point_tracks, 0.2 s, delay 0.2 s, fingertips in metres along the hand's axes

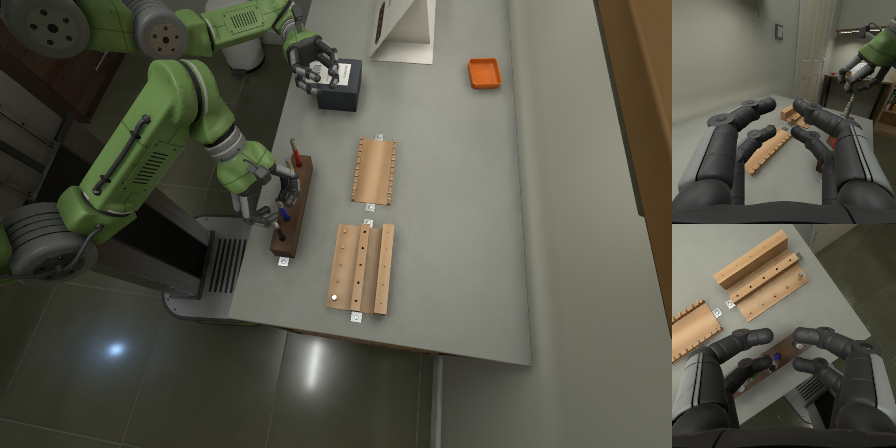R -106 -26 601, 40 61 68, -66 71 -24, 19, tips 18 -18 131, 18 17 131, -18 17 130, -18 -22 135. L -27 -317 695, 44 83 -35, -90 43 -13, 18, tips 18 17 147, 18 -17 147, -18 -17 147, -18 17 146. Base. Camera 716, -5 -37 -93
0: (241.2, 162.8, 0.519)
1: (286.3, 202.4, 0.606)
2: (272.1, 216.5, 0.597)
3 thumb: (0.018, -0.018, 0.131)
4 index: (0.018, 0.017, 0.131)
5 middle: (-0.018, 0.017, 0.130)
6 ring: (-0.018, -0.022, 0.135)
10: (300.9, 45.2, 0.737)
11: (315.2, 82.4, 0.692)
12: (330.6, 76.2, 0.697)
13 thumb: (0.018, 0.017, 0.147)
14 index: (0.018, -0.017, 0.147)
15 middle: (-0.018, -0.017, 0.147)
16 ring: (-0.018, 0.017, 0.146)
base: (0.000, 0.000, 0.000)

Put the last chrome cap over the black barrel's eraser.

0: (272.2, 202.0, 0.504)
1: (314.0, 237.1, 0.590)
2: (299.8, 252.2, 0.580)
3 thumb: (0.018, -0.017, 0.131)
5 middle: (-0.018, 0.016, 0.131)
6 ring: (-0.018, -0.017, 0.131)
10: (300.9, 45.2, 0.737)
11: (315.3, 82.4, 0.692)
12: (330.5, 76.2, 0.697)
14 index: (0.018, -0.016, 0.147)
